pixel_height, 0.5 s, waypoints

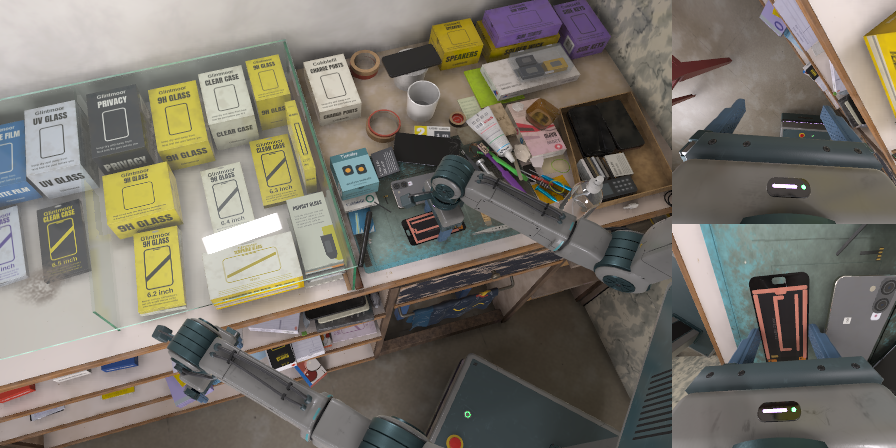R 228 1151 567, 0 100 0, -32 -1 95, 70. L -235 1098 216, 0 100 0, 49 0 87, 110. Camera 1166, 0 90 44, 100 1 0

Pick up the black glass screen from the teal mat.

R436221014493500518494 L219369068
